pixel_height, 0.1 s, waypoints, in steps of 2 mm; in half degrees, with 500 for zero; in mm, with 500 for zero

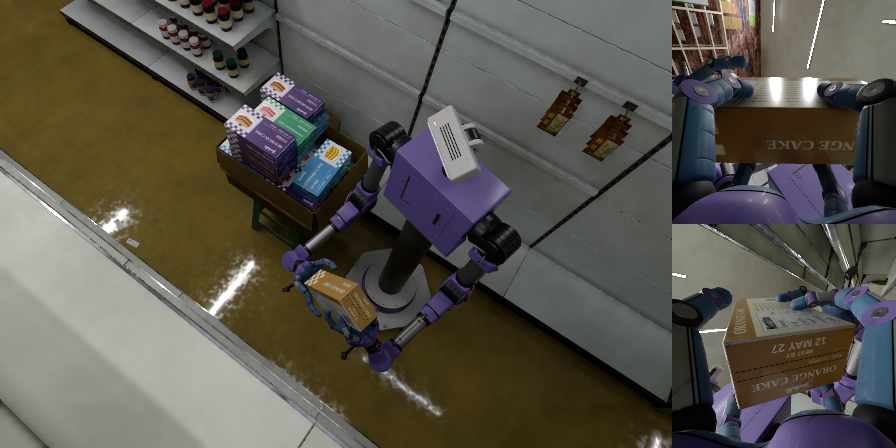R 30 1510 425, 50 -58 -65, 82 55 14, 176, tips 0 -98 179, 97 0 179, 0 97 179, -98 0 179. L 100 1453 351, -55 -59 59, -23 -57 -78, 115, tips 0 71 178, 69 3 178, -3 -64 178, -65 -2 178. Camera 2510, 4 91 42, 100 -5 0

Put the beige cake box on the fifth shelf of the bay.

R324290500500500500481t500513500i489500500m500489500r511500500 L344306529501501499484t500489499i483488497m513515497r517512497
